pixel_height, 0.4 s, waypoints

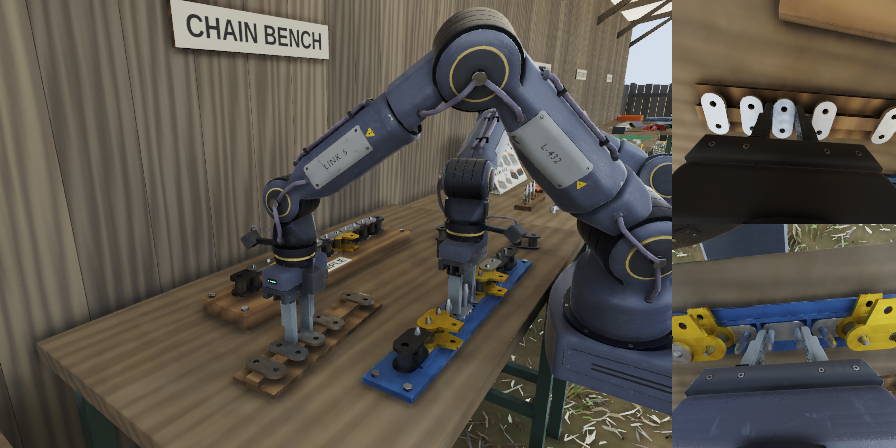R 220 361 719, 1 100 -1, -60 0 -80, 48. L -70 367 639, 0 100 0, 55 0 83, 30. Base. Camera 397, -1 28 96, 100 2 0

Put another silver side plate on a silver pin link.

R460299035498500500510 L298328030500499499470 B500500500
